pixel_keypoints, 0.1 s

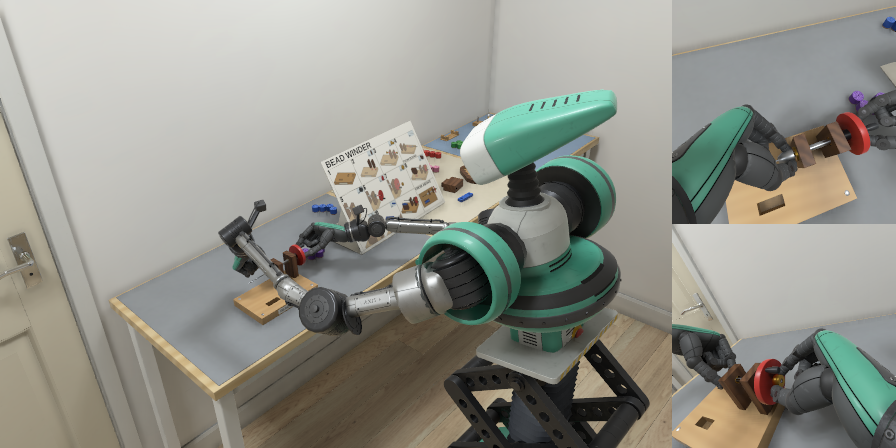R -95 77 1682, -69 69 -23, -69 -52 51, 5, tips 14 32 124, 16 61 125, 6 43 72, -10 40 63, -21 39 57. L -180 125 1613, 62 61 50, 63 0 -78, 3, tips 16 -34 124, 16 -58 126, 7 -45 63, -10 -43 55, -22 -42 51. Base. Camera 1773, -6 -87 -50

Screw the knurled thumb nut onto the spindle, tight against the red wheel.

R488491510468541501464539500t501506499i500497499m500500497r500500497l500500498 L402528500434567502432567498t502479492i504522491m500500500r500500500l500500500 B500500500
